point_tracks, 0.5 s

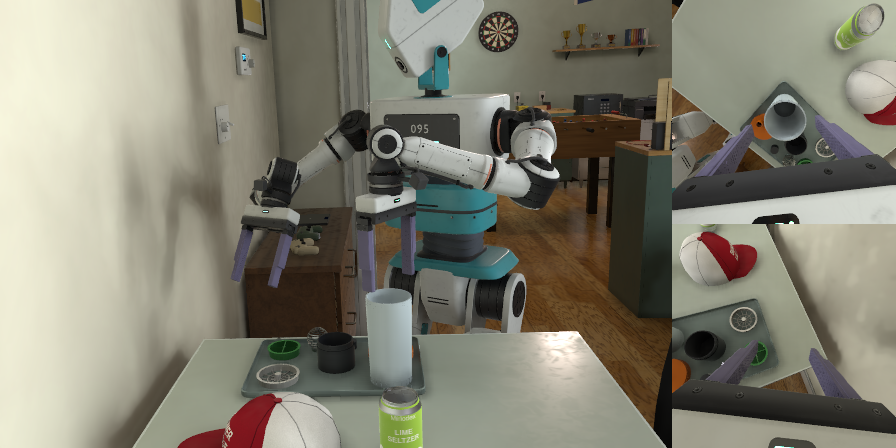R -183 123 1411, -23 95 -23, -85 -8 51, 95. L 103 101 1213, 5 97 23, -67 20 -72, 114. Base. Camera 603, -5 -97 -23
0: (267.2, 227.0, 1.439)
1: (274.2, 280.8, 1.382)
2: (233.9, 274.4, 1.441)
10: (386.2, 214.7, 1.186)
11: (366.2, 284.7, 1.165)
12: (408.4, 266.5, 1.261)
base: (0.000, 0.000, 0.000)

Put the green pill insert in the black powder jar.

0: (290.3, 268.4, 1.417)
1: (298.0, 324.7, 1.360)
2: (257.1, 316.6, 1.418)
10: (385.5, 214.9, 1.187)
11: (365.7, 284.9, 1.166)
12: (407.3, 266.5, 1.263)
